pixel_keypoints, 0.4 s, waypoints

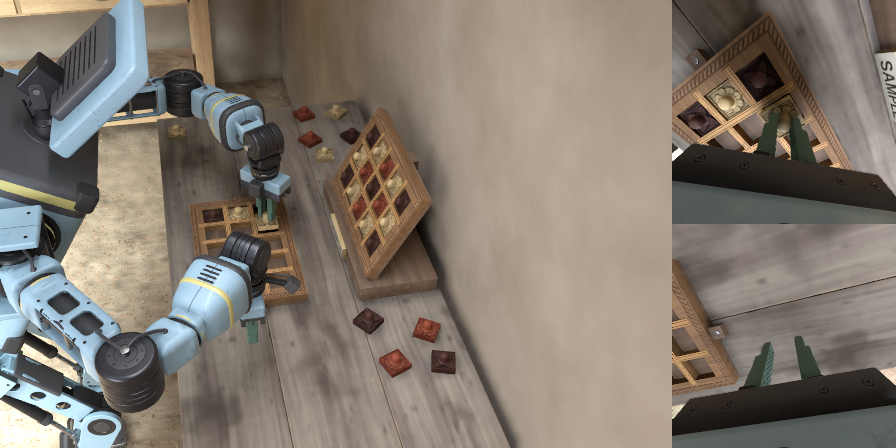R -169 212 1510, -3 76 65, 22 64 -74, 30. L -165 -26 1806, -3 75 66, 84 37 -39, 17. Base. Camera 1238, 3 -75 -66

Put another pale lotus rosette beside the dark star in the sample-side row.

R412594500413643500417670500 L429428504434489505427484502 B499500500
